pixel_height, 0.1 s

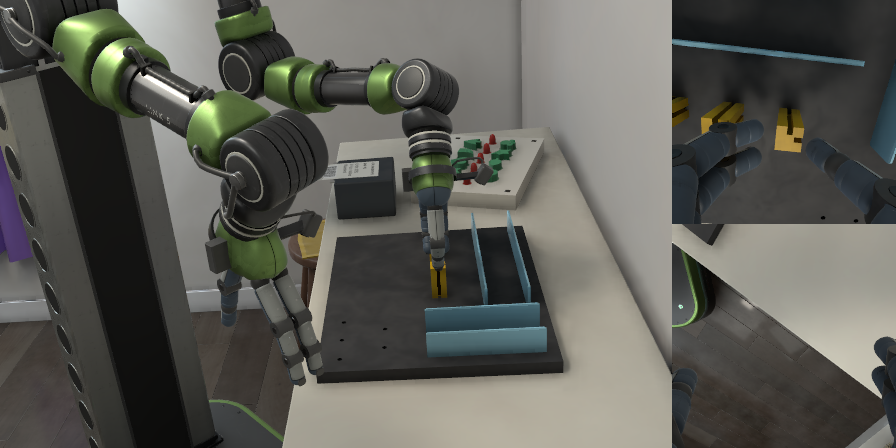R -128 482 755, 0 100 0, 63 0 -78, 126, tips 0 -75 146, 12 74 147, -12 74 147. L 89 567 1083, 0 100 1, -5 1 -100, 31, tips 0 25 146, 12 -23 147, -12 -24 147. Base. Camera 656, -4 42 90, 99 11 0

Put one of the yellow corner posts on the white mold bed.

R264338174 L436253086499501500499t500500500i500500500m500500500 B500500500
